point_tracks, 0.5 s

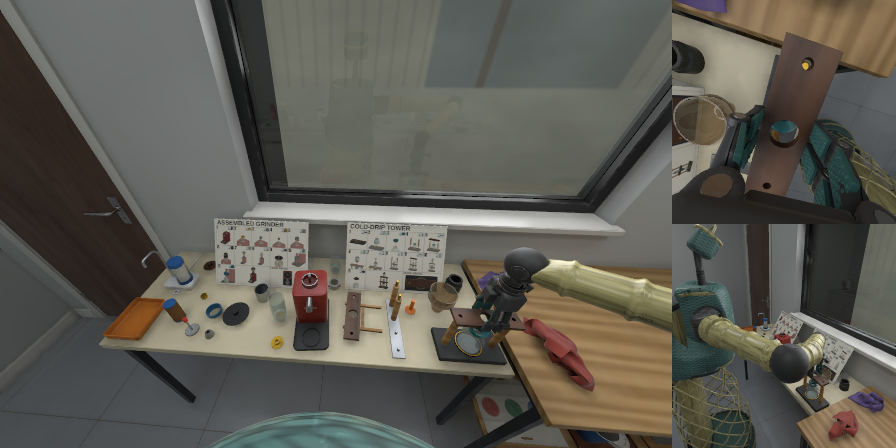R 465 285 689, 0 80 60, -7 60 -80, 58. Base. Camera 840, 0 -80 -60
0: (504.0, 291.8, 0.617)
1: (480.5, 304.4, 0.720)
2: (492.4, 328.0, 0.658)
base: (0.000, 0.000, 0.000)

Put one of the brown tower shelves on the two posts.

0: (502.3, 294.2, 0.623)
1: (480.0, 307.9, 0.722)
2: (490.0, 328.1, 0.669)
